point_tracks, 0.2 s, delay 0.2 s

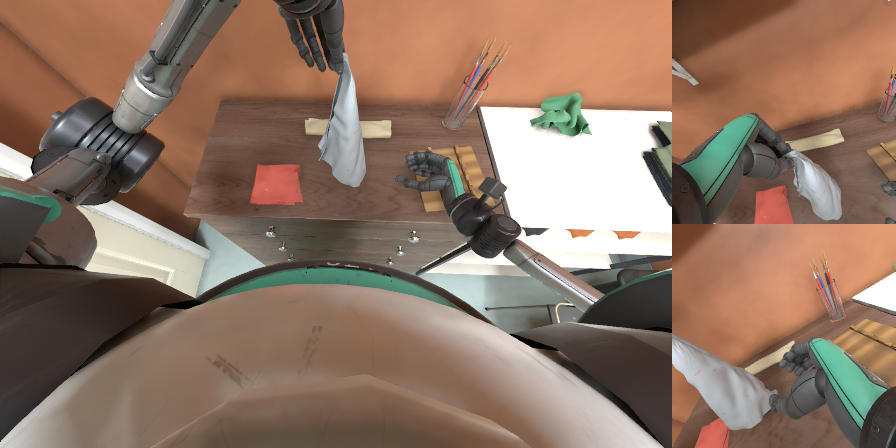R 161 -125 510, -81 -28 51, 49 -81 33, 44, tips 15 17 124, 21 76 125, 4 76 125, -12 77 121, -27 78 109. L 2 -265 359, 26 27 93, 18 93 -32, 0, tips 15 -37 126, 22 -49 125, 4 -48 126, -12 -47 122, -28 -49 109. Base. Head 6 66. Camera 720, 0 -38 -92
0: (464.1, 177.5, 0.449)
1: (400.3, 178.4, 0.499)
2: (411.1, 158.0, 0.521)
3: (0.015, 0.017, 0.124)
4: (0.021, 0.076, 0.125)
5: (0.004, 0.076, 0.125)
6: (-0.012, 0.077, 0.121)
7: (-0.027, 0.078, 0.109)
10: (309.0, -45.4, 0.248)
11: (337.6, 62.3, 0.356)
12: (335.3, 53.6, 0.362)
13: (0.015, -0.037, 0.126)
14: (0.022, -0.049, 0.125)
15: (0.004, -0.048, 0.126)
16: (-0.012, -0.047, 0.122)
17: (-0.028, -0.049, 0.109)
base: (0.000, 0.000, 0.000)
head: (0.100, 1.149)

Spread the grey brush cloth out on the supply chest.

0: (459.8, 180.2, 0.434)
1: (395.6, 177.6, 0.491)
2: (409.3, 158.1, 0.511)
7: (-0.028, 0.078, 0.109)
10: (316.6, -58.6, 0.244)
11: (341.5, 53.4, 0.354)
12: (337.1, 45.3, 0.360)
13: (0.016, -0.052, 0.121)
14: (0.021, -0.041, 0.123)
15: (0.005, -0.044, 0.124)
